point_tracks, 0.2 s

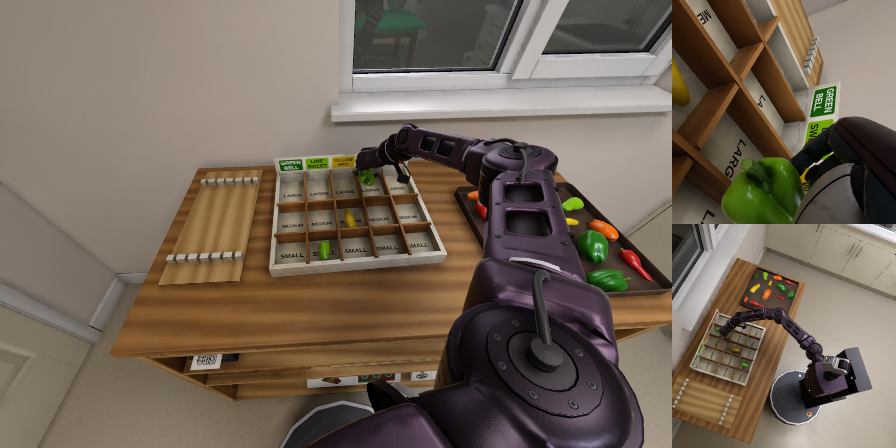R 91 -148 773, 6 24 97, -99 -10 9, 26, tips 12 13 104, 13 65 105, 6 38 52, -8 36 47, -18 35 43. Base. Head -34 49. Camera 583, 0 -66 -75
0: (367.7, 153.6, 0.656)
1: (373.0, 174.3, 0.771)
2: (357.6, 172.9, 0.775)
3: (0.012, 0.013, 0.104)
4: (0.013, 0.065, 0.105)
5: (0.006, 0.038, 0.052)
6: (-0.008, 0.036, 0.047)
7: (-0.018, 0.035, 0.043)
base: (0.000, 0.000, 0.000)
head: (-0.600, 0.851)

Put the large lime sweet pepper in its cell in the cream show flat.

0: (367.7, 153.6, 0.656)
1: (370.5, 174.0, 0.771)
2: (360.1, 173.1, 0.774)
3: (0.012, 0.025, 0.102)
4: (0.014, 0.052, 0.103)
base: (-0.006, -0.019, 0.106)
